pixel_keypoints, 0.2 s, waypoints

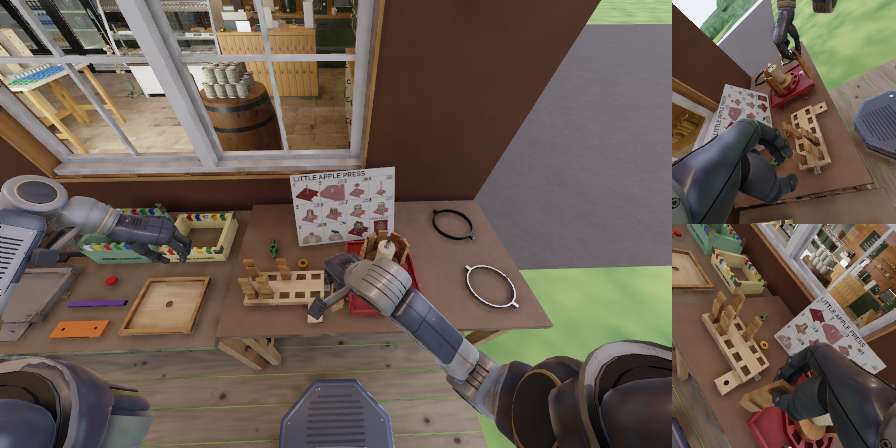R 4 156 564, -1 65 76, -46 -68 57, 5, tips 15 36 124, 24 57 125, 6 55 126, -10 43 55, -22 42 51. L -395 82 545, 0 65 76, -96 21 -19, 21, tips 15 -28 124, 24 -65 125, 6 -65 125, -10 -41 66, -21 -39 59. Base. Camera 800, 0 -65 -76

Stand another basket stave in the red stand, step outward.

R521559474519600482514592473t500517494i498492497m499489495r500500500l501500500 L306501499326553498348546500t500500500i500499500r500500499l500500500 B500500500
